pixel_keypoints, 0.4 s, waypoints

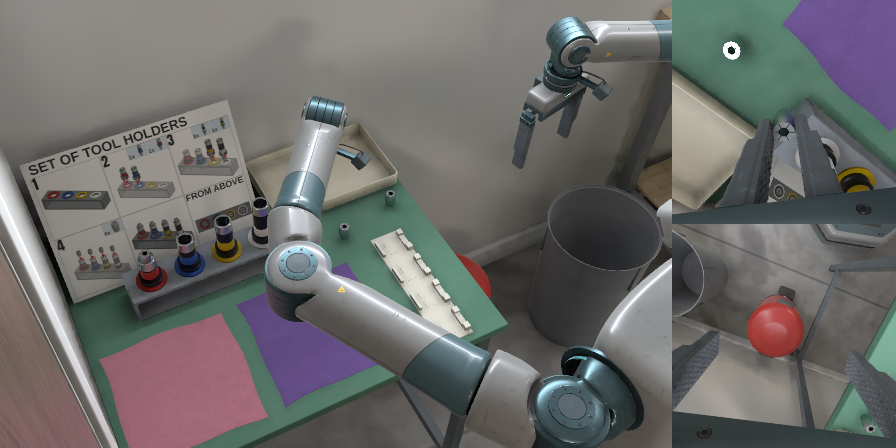R 419 -160 1646, -1 64 77, -77 49 -42, 128. L -60 -29 1630, -15 61 78, -22 75 -63, 22. Base. Camera 1366, 1 -64 -77

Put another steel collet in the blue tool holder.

R716315500726358500679406500 L448380445440449452443438444 B500500500
